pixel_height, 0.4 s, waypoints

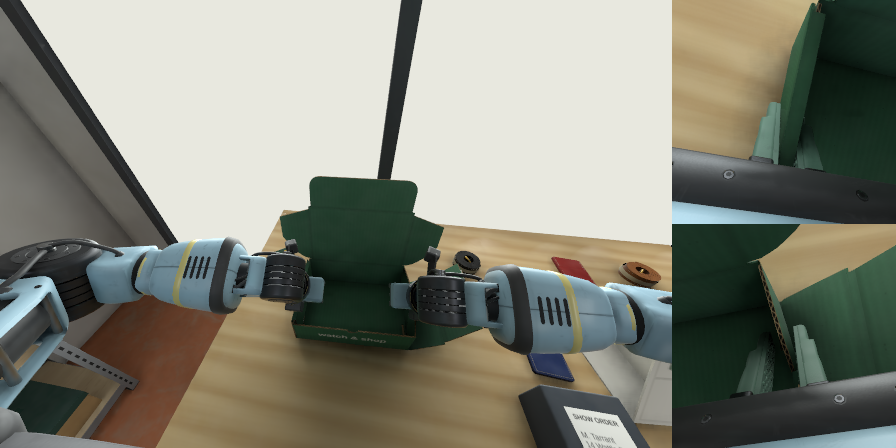R 172 492 305, 3 83 56, 100 1 -7, 20. L -78 503 313, 5 91 42, 99 0 -10, 9. Base. Head 6 41. Camera 533, 0 65 76, 100 0 0

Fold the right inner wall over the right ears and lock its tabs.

R411280098499501504500 L304292029502500500491 B500500500
